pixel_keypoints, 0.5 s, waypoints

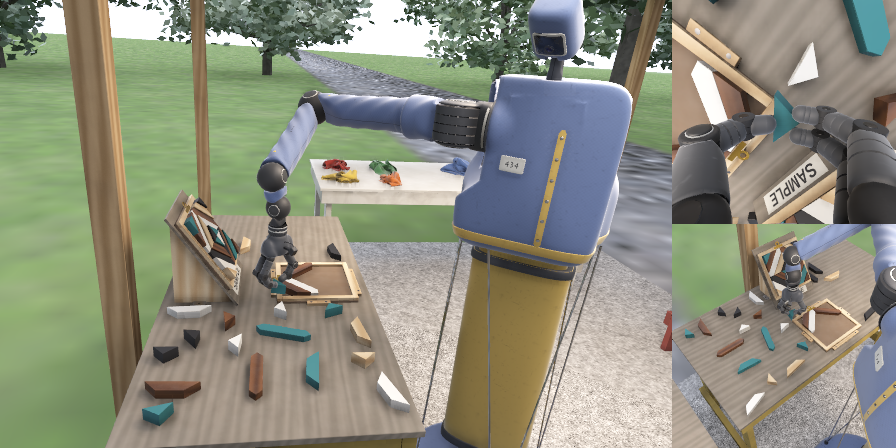R -194 194 1548, -7 93 36, -72 20 -66, 17, tips 0 -21 159, 15 19 161, -15 18 160. Base. Camera 1659, 6 -93 -35

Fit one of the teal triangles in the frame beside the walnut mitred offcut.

R452532526452579523448582528t500508496i500492496m500494497 B500500500
